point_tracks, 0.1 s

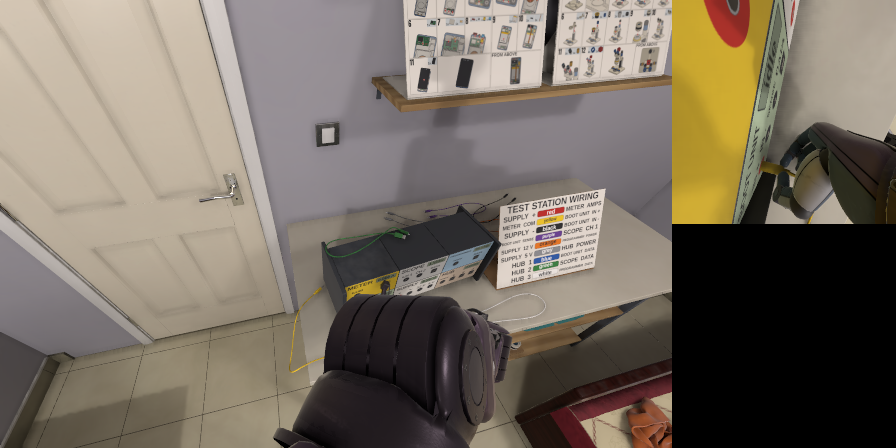R 53 299 843, -87 16 47, 45 64 62, 1, tips 11 29 90, 15 48 93, 6 37 53, -9 35 47, -18 35 43. Base. Head -65 44. Camera 1645, 0 -71 -70
0: (389.2, 319.6, 0.786)
1: (350.6, 317.8, 0.836)
2: (353.4, 320.7, 0.849)
3: (0.011, 0.029, 0.090)
4: (0.015, 0.048, 0.093)
5: (0.006, 0.037, 0.053)
6: (-0.009, 0.035, 0.047)
7: (-0.018, 0.035, 0.043)
base: (0.000, 0.000, 0.000)
head: (-1.134, 0.777)

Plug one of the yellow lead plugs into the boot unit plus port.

0: (388.7, 319.1, 0.788)
1: (349.4, 316.5, 0.834)
2: (353.7, 320.9, 0.854)
3: (0.012, 0.020, 0.091)
4: (0.014, 0.058, 0.092)
5: (0.006, 0.037, 0.056)
6: (-0.009, 0.035, 0.049)
7: (-0.018, 0.034, 0.044)
